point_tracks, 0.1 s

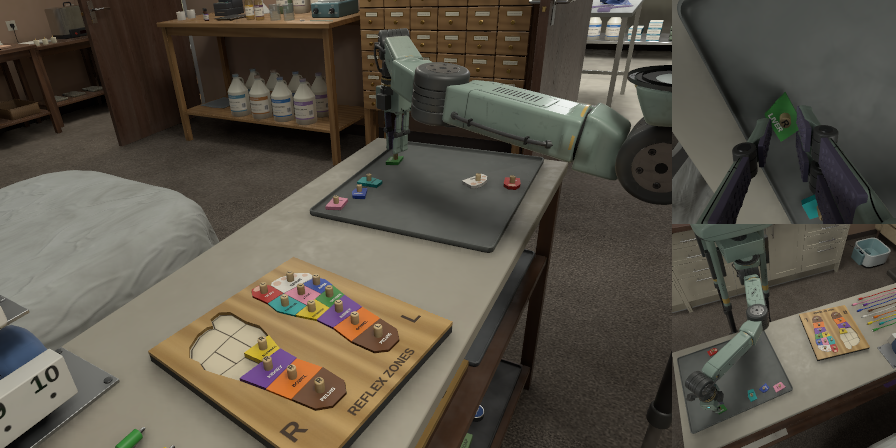R 153 -208 1307, 7 88 47, 62 33 -71, 24. Base. Camera 503, -7 -88 -47
0: (393.5, 96.5, 1.251)
1: (388.2, 140.9, 1.323)
2: (400.1, 144.7, 1.291)
base: (0.000, 0.000, 0.000)

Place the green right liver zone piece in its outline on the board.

0: (393.5, 98.9, 1.253)
1: (388.3, 143.1, 1.326)
2: (400.2, 146.9, 1.294)
